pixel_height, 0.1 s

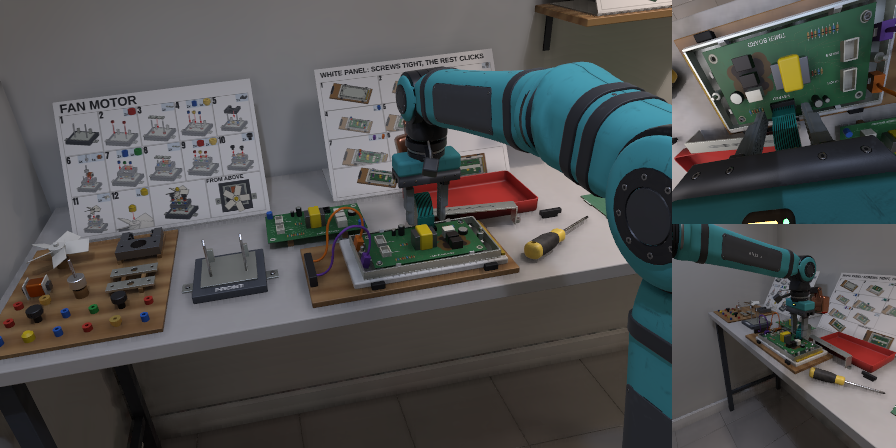R 127 492 872, 0 100 0, -99 0 -17, 48. Camera 566, -4 50 87, 100 8 0

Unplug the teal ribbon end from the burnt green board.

R425214074500500500460
